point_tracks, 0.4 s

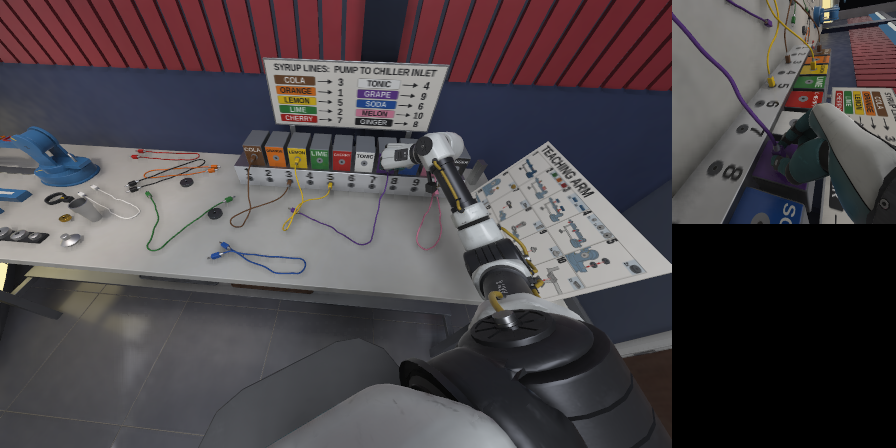R 178 -195 777, 1 -5 100, -100 -3 1, 2, tips 16 35 124, 16 58 126, 7 45 63, -10 43 56, -22 42 51. Base. Head -25 48. Camera 600, 1 -65 -76
0: (395.5, 158.4, 0.657)
1: (389.6, 166.9, 0.777)
2: (383.3, 166.7, 0.777)
3: (0.016, 0.035, 0.124)
4: (0.016, 0.058, 0.126)
5: (0.007, 0.045, 0.063)
6: (-0.010, 0.043, 0.056)
7: (-0.022, 0.042, 0.051)
base: (0.000, 0.000, 0.000)
head: (-0.436, 0.838)

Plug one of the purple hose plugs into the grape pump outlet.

0: (399.1, 156.6, 0.662)
1: (390.1, 164.9, 0.782)
2: (384.4, 165.1, 0.781)
3: (0.020, 0.069, 0.106)
4: (0.023, 0.022, 0.105)
7: (-0.022, 0.042, 0.050)
